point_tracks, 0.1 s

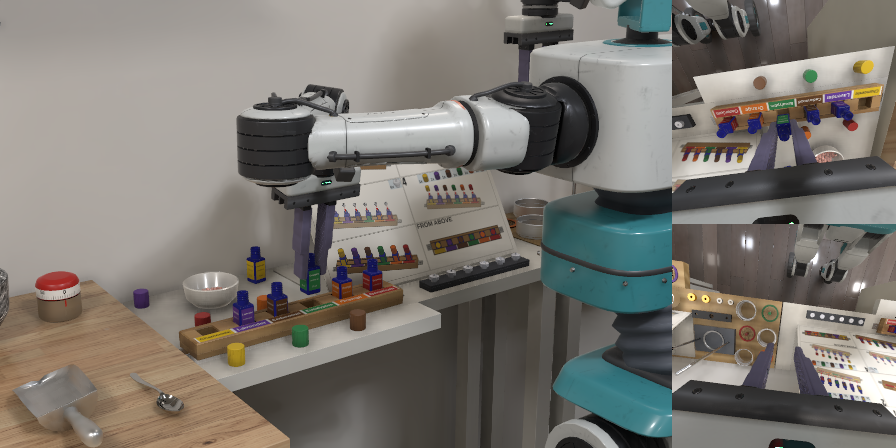R 369 -216 1703, 2 96 29, -84 17 -52, 38. L -40 67 1432, -8 90 42, -83 17 -53, 24. Base. Camera 554, -2 -96 -29
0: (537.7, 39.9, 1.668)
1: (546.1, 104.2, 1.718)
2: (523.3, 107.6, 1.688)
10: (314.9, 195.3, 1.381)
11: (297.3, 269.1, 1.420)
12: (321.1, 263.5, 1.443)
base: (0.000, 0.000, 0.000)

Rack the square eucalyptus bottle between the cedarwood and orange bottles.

10: (314.8, 201.2, 1.384)
11: (304.2, 273.1, 1.429)
12: (315.1, 270.5, 1.439)
